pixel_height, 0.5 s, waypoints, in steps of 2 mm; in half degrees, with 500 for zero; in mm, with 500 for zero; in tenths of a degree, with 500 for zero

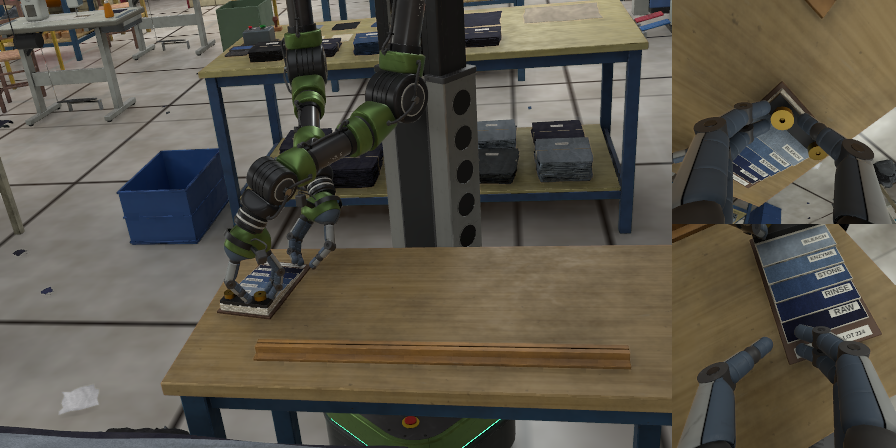R -156 781 1449, -37 76 -53, -82 -1 57, 24, tips 0 -21 145, 12 20 147, -12 20 147. L -244 763 1298, 2 100 1, -93 3 -36, 29, tips 0 24 145, 12 -23 147, -12 -22 146. Base. Camera 1670, -5 44 90, 99 12 0

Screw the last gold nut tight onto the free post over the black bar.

R306260442500500499502t500500500i500500500m500505502 L258292454500502499491t500496500i500506499m500504500 B499501500
